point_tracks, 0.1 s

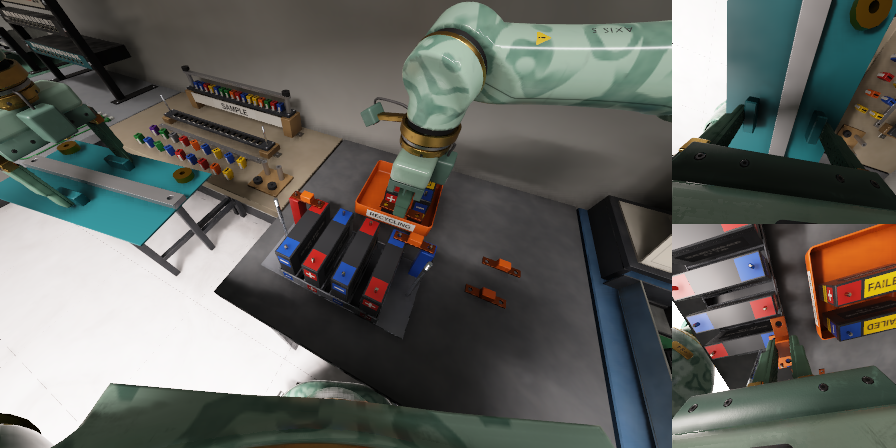R 117 -33 392, 1 60 80, 46 -71 53, 17. L -395 -79 366, 0 60 80, 31 -76 57, 99. Base. Head 4 53. Camera 453, 0 -60 -80
0: (422.6, 143.4, 0.296)
1: (398.3, 211.4, 0.382)
2: (404.8, 197.2, 0.401)
10: (7.4, 98.0, 0.270)
11: (124.0, 153.4, 0.400)
12: (56.0, 200.5, 0.332)
base: (0.000, 0.000, 0.000)
head: (0.068, 0.925)

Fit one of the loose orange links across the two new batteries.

0: (385.4, 140.3, 0.302)
1: (371.2, 204.3, 0.393)
2: (375.3, 196.9, 0.404)
10: (5.4, 96.8, 0.269)
11: (120.9, 154.3, 0.396)
12: (58.3, 197.5, 0.334)
